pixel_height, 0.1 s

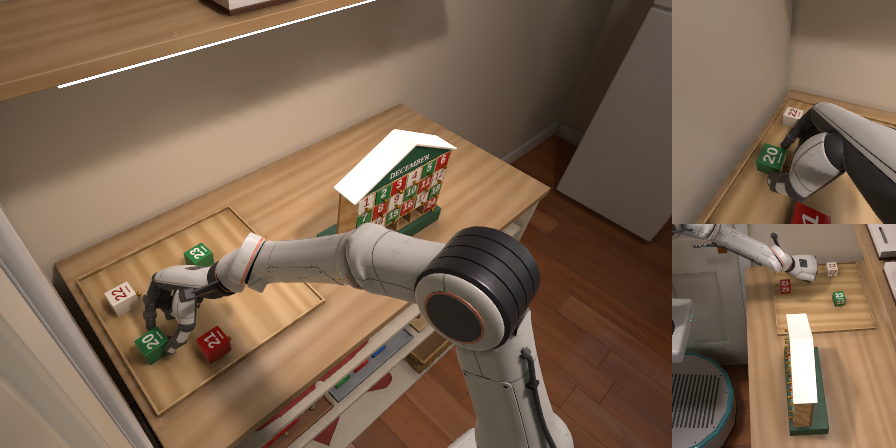R -301 806 482, -35 86 -37, -72 0 69, 31, tips 22 30 177, 21 103 178, 9 62 106, -14 57 94, -31 55 85. Base. Camera 852, 4 71 71, 100 -6 0

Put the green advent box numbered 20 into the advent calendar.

R161332046500500500494t500506500i500494500m500500499r500501500l500500499
